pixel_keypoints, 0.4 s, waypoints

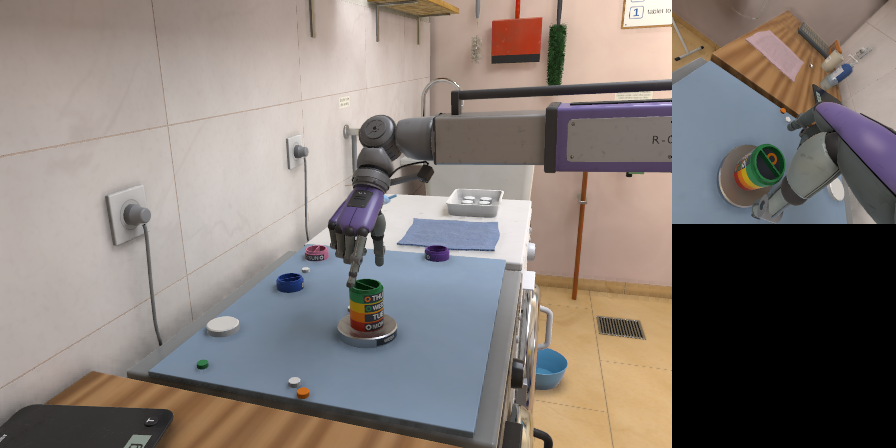R 48 76 895, 4 96 28, -47 27 -84, 65, tips 15 -10 122, 16 103 119, 6 36 88, -8 31 78, -18 32 70. Base. Camera 1307, -4 -96 -28

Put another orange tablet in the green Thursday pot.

R525456529536549518517568539t500513500i499489503m500500499r500500499l500500500 B500500500
